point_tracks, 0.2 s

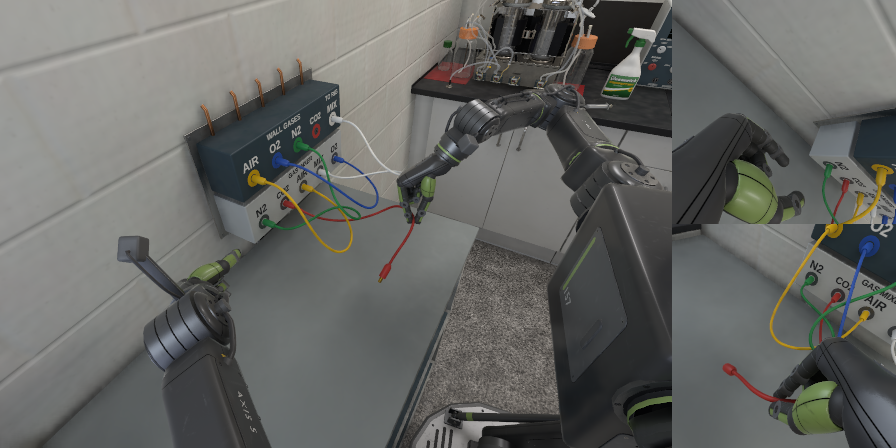R 167 -14 739, 3 93 37, -96 -7 26, 0, tips 15 40 125, 16 54 126, 6 45 63, -11 43 56, -22 42 51. L -180 60 561, 29 -42 86, 77 -43 -47, 17, tips 15 -24 124, 15 -69 125, 7 -43 74, -10 -40 66, -21 -39 59. Base. Camera 694, -4 -75 -66
0: (416.2, 160.7, 0.695)
1: (417.7, 216.7, 0.737)
2: (408.2, 216.1, 0.742)
3: (0.015, 0.040, 0.125)
4: (0.016, 0.054, 0.126)
5: (0.006, 0.045, 0.063)
6: (-0.011, 0.043, 0.056)
7: (-0.022, 0.042, 0.051)
10: (173.0, 306.4, 0.458)
11: (231.5, 255.9, 0.552)
12: (217.4, 264.4, 0.569)
13: (0.015, -0.024, 0.124)
14: (0.015, -0.069, 0.125)
15: (0.007, -0.043, 0.074)
16: (-0.010, -0.040, 0.066)
17: (-0.021, -0.039, 0.059)
base: (0.000, 0.000, 0.000)

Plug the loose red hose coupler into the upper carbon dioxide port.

0: (418.0, 165.8, 0.691)
1: (421.9, 221.8, 0.732)
2: (412.3, 222.0, 0.734)
3: (0.018, 0.063, 0.116)
4: (0.021, 0.030, 0.116)
6: (-0.011, 0.043, 0.055)
7: (-0.022, 0.041, 0.051)
10: (172.9, 306.6, 0.458)
11: (231.4, 256.0, 0.552)
12: (217.3, 264.4, 0.569)
16: (-0.010, -0.041, 0.065)
base: (0.000, 0.000, 0.001)
